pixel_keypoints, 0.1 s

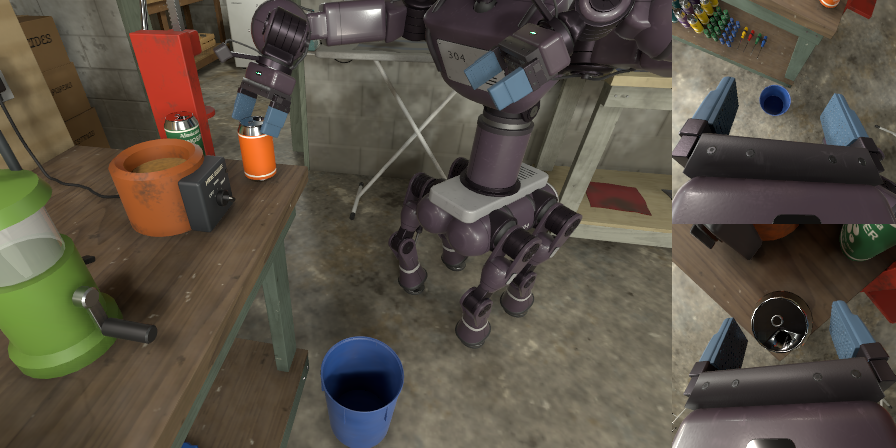R -158 -202 753, -37 90 23, -67 -43 60, 94. L 239 -220 603, -80 52 31, -6 -58 81, 94. Camera 1266, -1 -80 -60

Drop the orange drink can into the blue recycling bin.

R439272507435375508403349507 L723216500636277500664308500
